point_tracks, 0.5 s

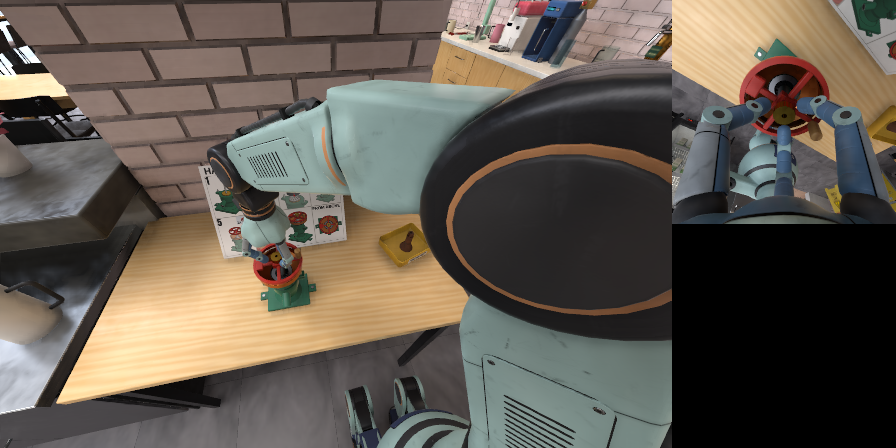R -141 74 527, 0 67 75, 95 -23 21, 35, tips 0 -26 147, 22 13 147, -22 13 147. Base. Camera 638, 0 -67 -74
0: (262.9, 219.8, 0.438)
1: (263.0, 257.4, 0.522)
2: (286.6, 251.3, 0.533)
3: (0.000, -0.026, 0.147)
4: (0.022, 0.013, 0.147)
5: (-0.022, 0.013, 0.147)
base: (0.000, 0.000, 0.000)

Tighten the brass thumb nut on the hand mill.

0: (263.1, 219.6, 0.438)
1: (270.9, 264.5, 0.509)
2: (278.7, 244.9, 0.546)
5: (-0.023, 0.013, 0.146)
